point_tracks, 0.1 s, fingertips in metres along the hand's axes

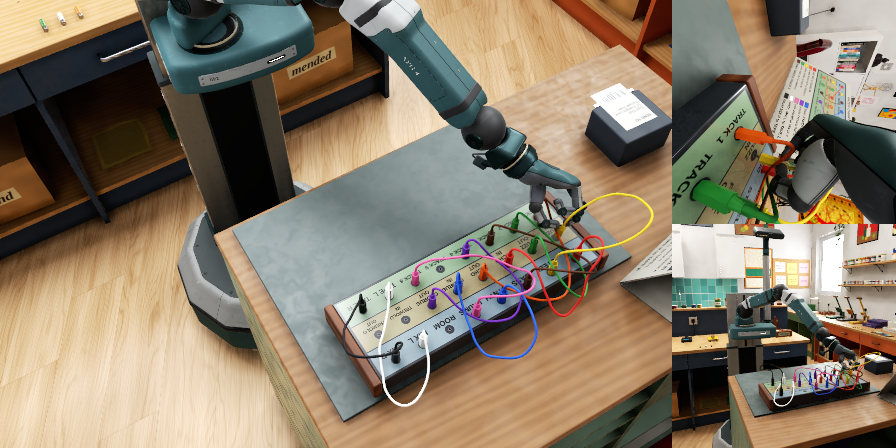R 405 10 1247, 21 97 12, 97 -22 7, 0, tips 18 35 107, 18 57 108, 7 43 67. Base. Camera 1147, -7 -58 -81
0: (550.8, 162.5, 1.233)
1: (557.2, 229.8, 1.246)
2: (568.0, 227.3, 1.248)
3 thumb: (0.018, 0.035, 0.107)
4 index: (0.018, 0.057, 0.108)
5 middle: (0.007, 0.043, 0.067)
base: (0.000, 0.000, 0.000)

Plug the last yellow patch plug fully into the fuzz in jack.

0: (549.1, 165.2, 1.236)
1: (555.7, 232.3, 1.250)
2: (566.3, 229.8, 1.251)
3 thumb: (0.021, 0.057, 0.091)
4 index: (0.024, 0.036, 0.093)
5 middle: (0.007, 0.043, 0.065)
